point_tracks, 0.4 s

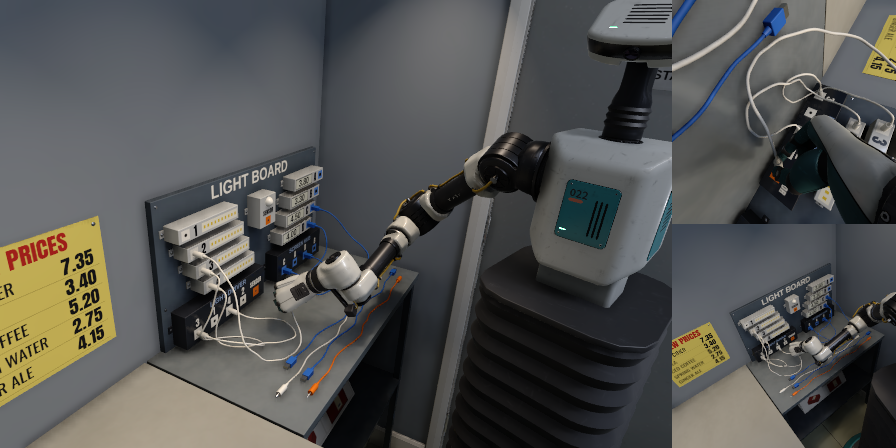R -138 205 1163, -39 20 90, -78 44 -44, 0, tips 15 35 124, 16 56 126, 7 45 62, -10 43 56, -22 41 51. Base. Camera 701, 6 -92 -38
0: (297.0, 298.1, 1.055)
1: (286.2, 298.3, 1.167)
2: (279.7, 302.3, 1.158)
3: (0.015, 0.035, 0.124)
4: (0.016, 0.056, 0.126)
5: (0.007, 0.045, 0.062)
6: (-0.010, 0.043, 0.056)
7: (-0.022, 0.041, 0.051)
base: (0.000, 0.000, 0.000)

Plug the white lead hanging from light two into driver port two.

0: (282.2, 297.3, 1.083)
1: (262.6, 301.1, 1.181)
2: (258.2, 306.7, 1.169)
3: (0.019, 0.062, 0.112)
4: (0.021, 0.029, 0.113)
6: (-0.010, 0.044, 0.055)
7: (-0.021, 0.041, 0.052)
